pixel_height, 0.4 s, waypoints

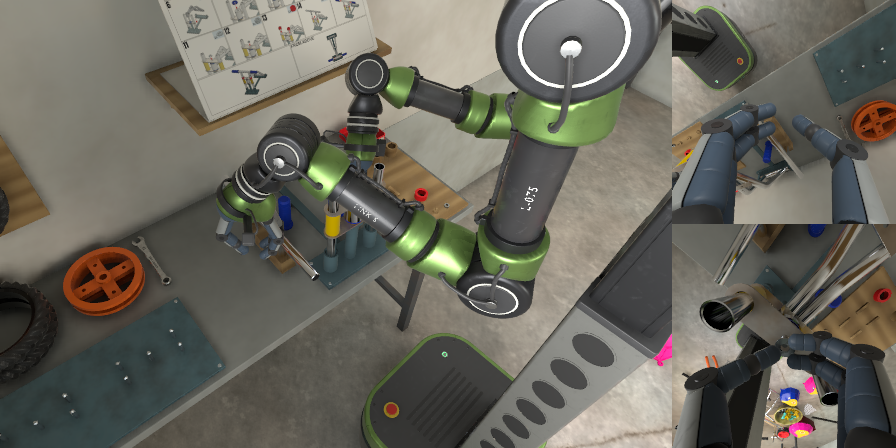R 70 725 700, 0 100 0, 5 0 100, 6, tips 0 -12 129, 12 13 131, -12 10 131. L -116 667 500, 1 100 0, -100 1 -6, 17, tips 0 18 145, 12 -17 147, -12 -16 146. Base. Camera 960, 3 77 64, 100 -4 0

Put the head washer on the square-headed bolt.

R356192222500500500494t500503498i500496498m500499499 L253246293500500500501t500500500i500500500m500499500 B500500500
